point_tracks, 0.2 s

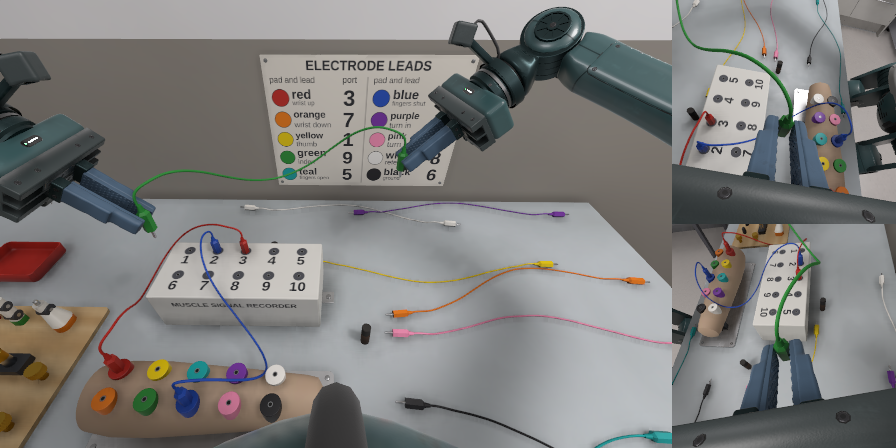R 104 -95 432, -75 59 29, -24 -66 72, 13. L -226 -10 342, 76 54 37, -10 65 -75, 13. Base. Head 0 42. Camera 482, 0 -74 -67
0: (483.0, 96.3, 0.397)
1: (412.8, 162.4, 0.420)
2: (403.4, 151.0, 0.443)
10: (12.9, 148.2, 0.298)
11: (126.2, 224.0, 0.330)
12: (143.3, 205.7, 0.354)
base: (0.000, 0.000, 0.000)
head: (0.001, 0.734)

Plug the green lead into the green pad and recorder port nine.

0: (483.2, 96.5, 0.395)
1: (411.0, 160.5, 0.423)
2: (405.2, 153.4, 0.438)
10: (11.4, 148.3, 0.297)
11: (128.8, 220.5, 0.334)
12: (139.4, 209.1, 0.349)
base: (-0.014, 0.001, 0.052)
